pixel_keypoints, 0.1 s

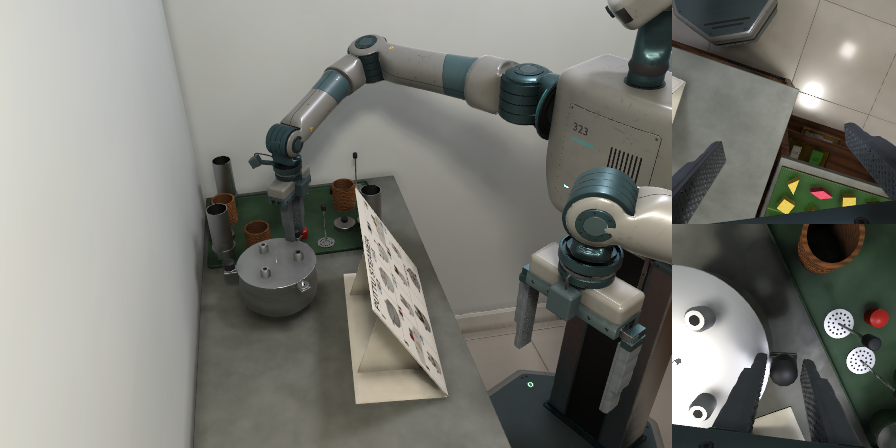R -105 19 1580, 5 82 58, 45 -54 72, 37. L 305 192 829, 6 81 58, 57 45 -69, 128. Base. Camera 1050, -5 -81 -58

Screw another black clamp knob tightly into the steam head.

R454450500460519498457500501 L740613500 B500500500
